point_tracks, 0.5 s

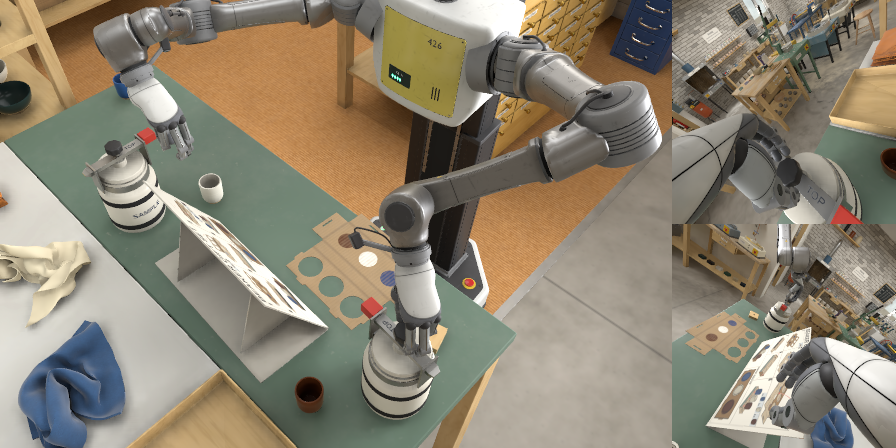R -334 -166 1255, 1 64 77, 63 60 -50, 35, tips 14 26 134, 25 77 136, 7 76 136, -11 43 71. L 124 192 1063, -2 63 77, -27 -75 61, 47, tips 13 -19 134, 25 -82 136, 6 -82 136, -11 -43 71. Base. Camera 2046, 0 -64 -77
0: (163.0, 98.3, 1.162)
1: (169.7, 137.1, 1.268)
2: (182.6, 150.9, 1.241)
3: (0.014, 0.026, 0.134)
4: (0.025, 0.077, 0.136)
5: (0.007, 0.076, 0.136)
6: (-0.011, 0.043, 0.071)
10: (412.7, 294.5, 0.970)
11: (398.5, 315.2, 1.083)
12: (411.2, 347.5, 1.042)
13: (0.013, -0.019, 0.134)
14: (0.025, -0.082, 0.136)
15: (0.006, -0.082, 0.136)
16: (-0.011, -0.043, 0.071)
base: (0.000, 0.000, 0.000)

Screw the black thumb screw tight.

0: (163.1, 98.2, 1.162)
1: (169.7, 137.0, 1.268)
2: (182.6, 150.8, 1.241)
4: (0.026, 0.077, 0.136)
6: (-0.011, 0.044, 0.071)
10: (410.6, 293.6, 0.972)
11: (389.4, 324.8, 1.071)
12: (418.5, 335.8, 1.057)
13: (0.014, -0.024, 0.134)
14: (0.025, -0.074, 0.136)
15: (0.006, -0.076, 0.136)
16: (-0.011, -0.044, 0.070)
